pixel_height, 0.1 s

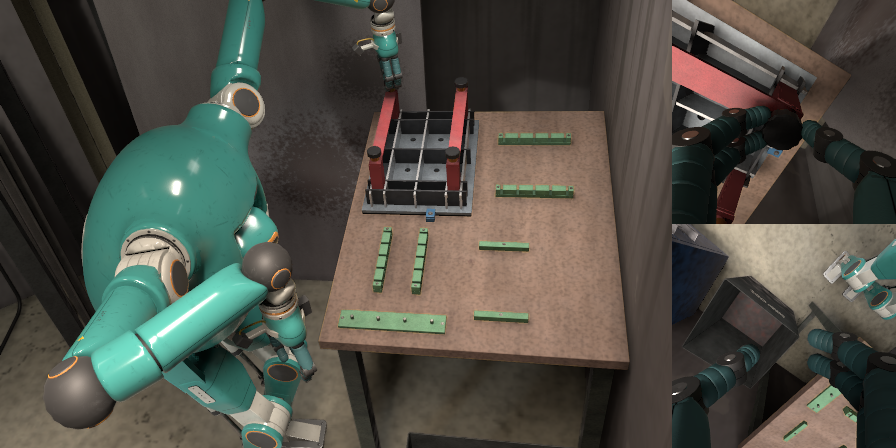R -211 1008 722, 0 100 0, -53 0 85, 39, tips 0 -29 146, 12 27 147, -12 27 147. L -20 1096 1633, 0 100 0, -27 0 96, 24, tips 0 22 145, 12 -19 146, -12 -20 146. Base. Camera 1267, -10 69 71, 99 14 0

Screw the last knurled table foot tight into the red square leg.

R296361259500500500501t500500500i500500500m500500500 L389080171500552500485t500473487i500519492m500522492 B500500500
